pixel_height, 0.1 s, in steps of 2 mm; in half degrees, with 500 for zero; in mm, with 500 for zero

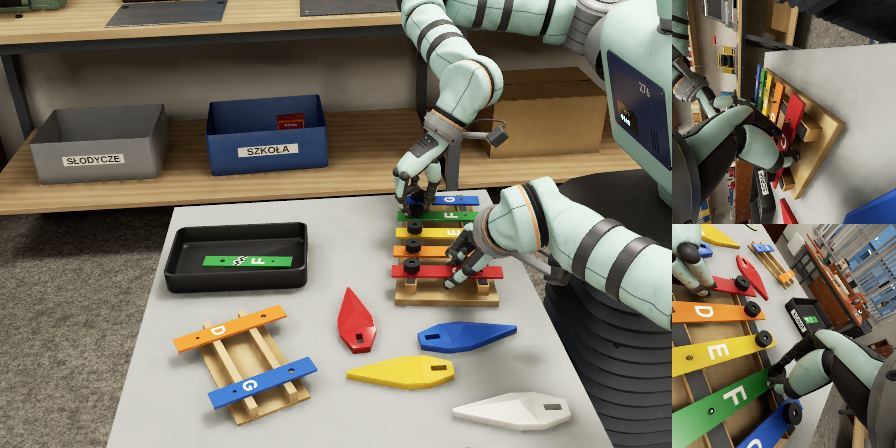R 103 548 946, 1 100 0, -92 1 -40, 9, tips 14 24 104, 13 53 105, 5 38 53. L 134 571 794, -53 85 4, -7 0 -100, 2, tips 14 -28 104, 13 -49 105, 6 -38 53. Camera 1395, -2 52 86, 100 4 0

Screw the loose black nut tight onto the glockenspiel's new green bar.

R414207423500547501491t500504500i500496499 L448275413500500500498t498494498i501505499m500500500
